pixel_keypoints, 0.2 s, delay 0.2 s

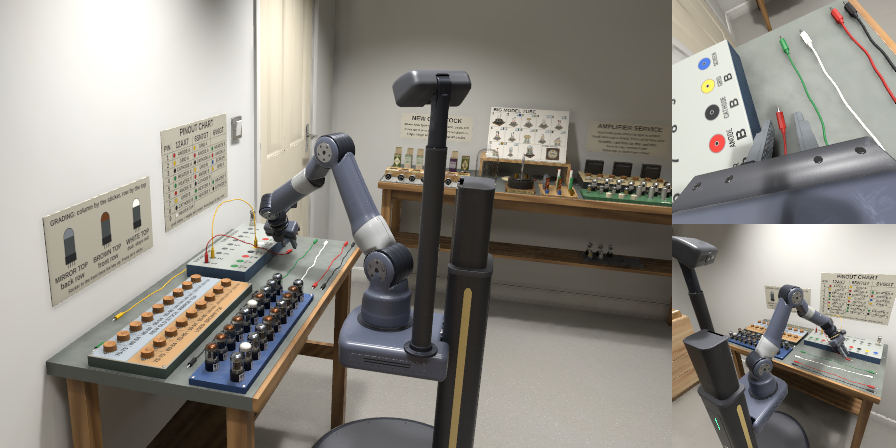R -165 70 2222, 21 57 79, 93 13 -34, 30. Base. Camera 767, 3 -96 -29

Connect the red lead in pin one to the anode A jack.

R443502505447530504457532506
